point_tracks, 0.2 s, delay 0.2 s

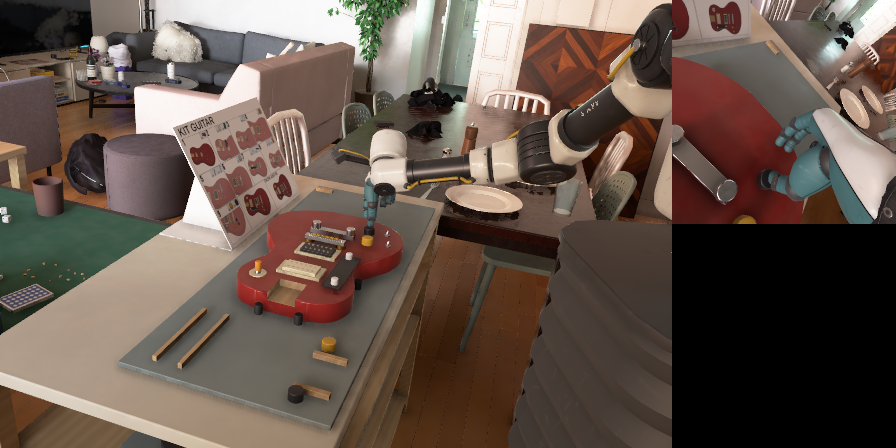R 81 -16 1361, -8 91 40, 5 -40 92, 34, tips 14 22 124, 24 71 126, 6 71 125, -10 40 66, -21 38 59. Base. Camera 604, 9 -91 -40
0: (375.1, 167.9, 1.313)
1: (369.6, 220.9, 1.337)
2: (369.4, 211.9, 1.386)
3: (0.014, 0.022, 0.124)
4: (0.024, 0.071, 0.126)
5: (0.006, 0.071, 0.125)
6: (-0.010, 0.040, 0.066)
7: (-0.021, 0.038, 0.059)
base: (0.000, 0.000, 0.000)

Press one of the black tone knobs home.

0: (375.6, 173.1, 1.318)
1: (370.2, 225.8, 1.342)
2: (370.0, 216.9, 1.390)
3: (0.016, 0.023, 0.125)
6: (-0.010, 0.041, 0.066)
7: (-0.021, 0.039, 0.059)
